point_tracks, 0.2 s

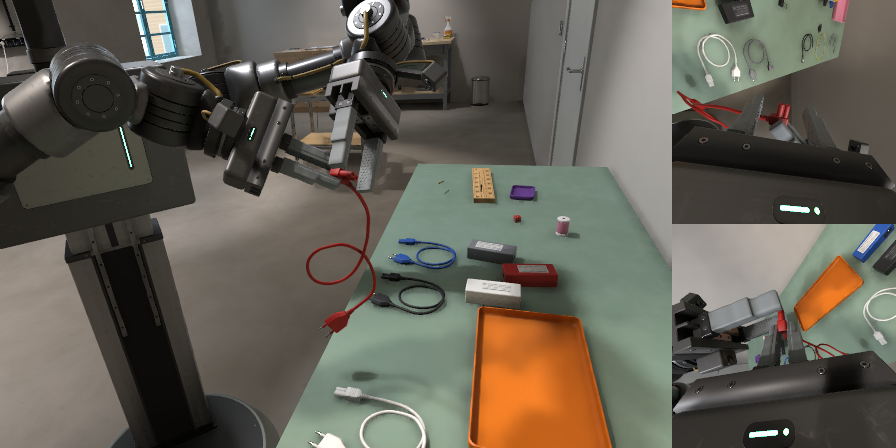R -5 -62 568, 92 35 18, -30 92 -25, 11. L 21 -64 553, -18 92 -34, -52 -38 -77, 56. Camera 1355, -8 -90 -42
0: (238.5, 135.7, 0.545)
1: (334.9, 161.9, 0.571)
2: (327.3, 184.1, 0.564)
10: (367.7, 87.8, 0.593)
11: (336.0, 154.3, 0.524)
12: (366.7, 183.7, 0.582)

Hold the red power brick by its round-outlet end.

0: (237.8, 135.8, 0.546)
1: (332.8, 165.7, 0.570)
2: (327.9, 180.3, 0.565)
10: (372.9, 81.0, 0.594)
11: (342.0, 146.7, 0.525)
12: (372.0, 176.7, 0.583)
